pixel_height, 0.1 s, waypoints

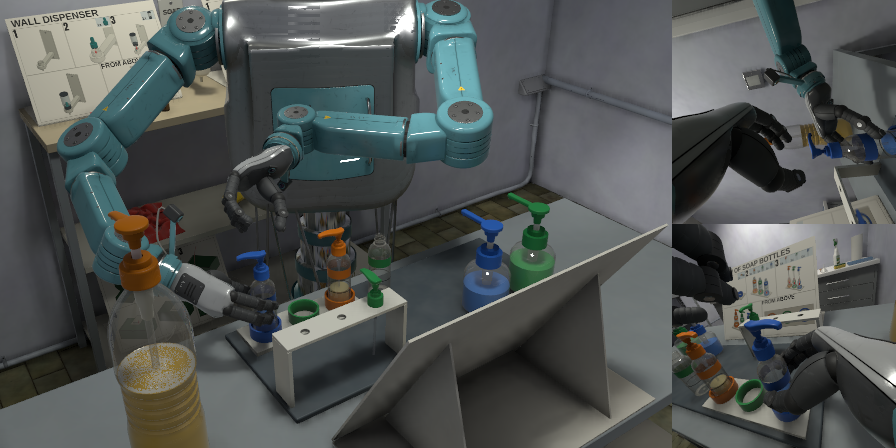R -126 629 902, 70 55 45, 54 -1 -84, 33, tips 15 21 124, 24 69 125, 7 69 125. L -121 507 936, 25 46 -85, 85 32 42, 42, tips 15 -18 124, 23 -75 125, 6 -75 125. Base. Camera 707, -1 48 88, 100 2 0

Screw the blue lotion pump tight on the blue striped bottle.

R260302078500500500485t501511498i499495499m500495499 L261223200509489510499t500498500i500501500m500500500 B500500500
